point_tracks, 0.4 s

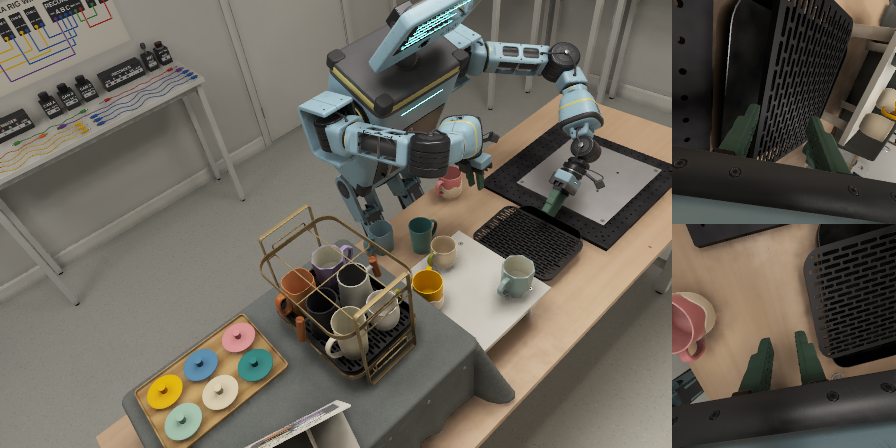R 442 -126 1581, 30 71 64, 59 39 -71, 25. L 659 -41 1543, -44 88 18, -62 -16 -77, 53. Base. Camera 1237, -16 -70 -69
0: (470.3, 152.6, 1.505)
1: (469.4, 180.6, 1.597)
2: (480.8, 185.4, 1.565)
10: (569.4, 174.8, 1.521)
11: (545.2, 207.4, 1.515)
12: (552.3, 211.7, 1.571)
base: (0.000, 0.000, 0.000)

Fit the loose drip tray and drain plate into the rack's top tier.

10: (563.9, 187.1, 1.540)
11: (540.0, 219.4, 1.533)
12: (547.2, 223.2, 1.590)
